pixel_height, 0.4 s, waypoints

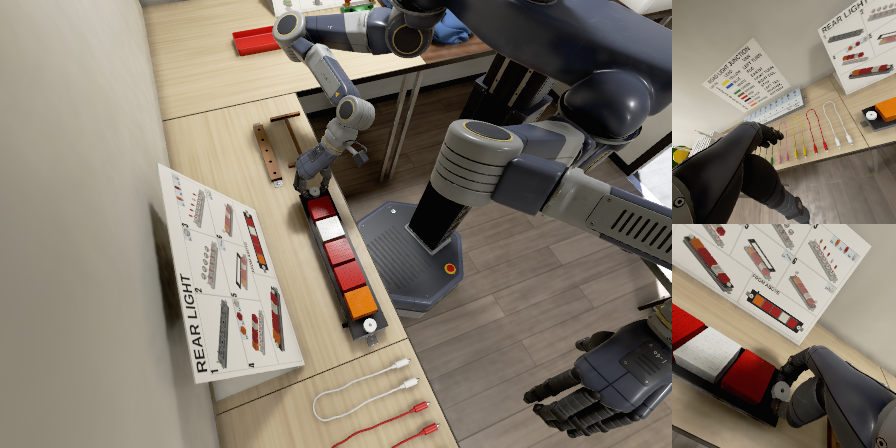R -26 738 514, 4 99 -10, -94 0 -35, 20, tips 15 28 124, 23 63 124, 6 63 125, -10 43 56, -22 42 51. L 332 493 48, 0 100 0, 79 0 61, 96, tips 15 12 123, 21 -106 124, 4 -106 125, -13 -107 122, -28 -104 102. Base. Camera 792, 4 87 49, 100 -4 0

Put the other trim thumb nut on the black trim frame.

R313191052500520500499t500499500i500501500m500501500r500499500l501499501 L559372299 B500500500
